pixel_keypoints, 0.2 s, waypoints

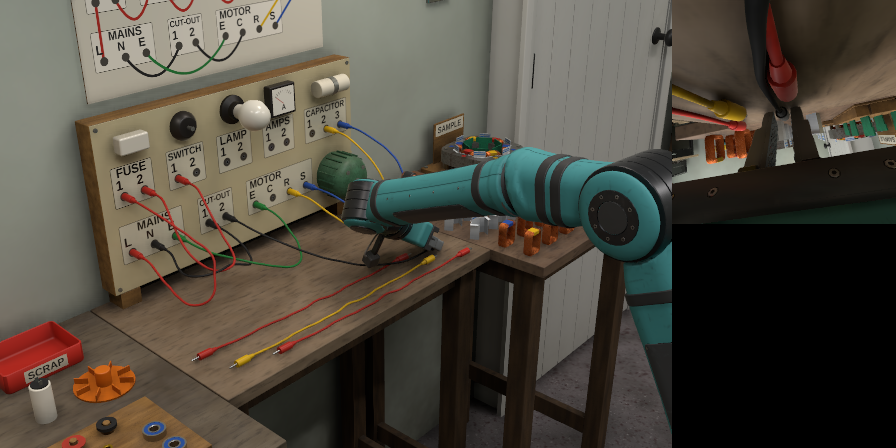R 191 38 1616, 60 30 74, -69 -28 67, 16. Base. Camera 723, -3 -91 -41

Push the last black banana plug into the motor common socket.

R562499500599529503591525497 B500500500
